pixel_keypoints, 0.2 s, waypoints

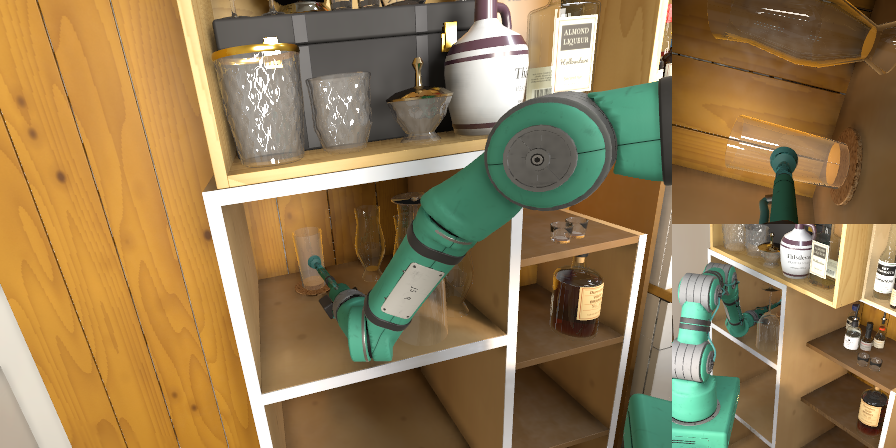R -51 89 881, -36 -29 89, 45 78 44, 0. Camera 435, -11 -94 -31

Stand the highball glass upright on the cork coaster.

R495589502471543491483570511
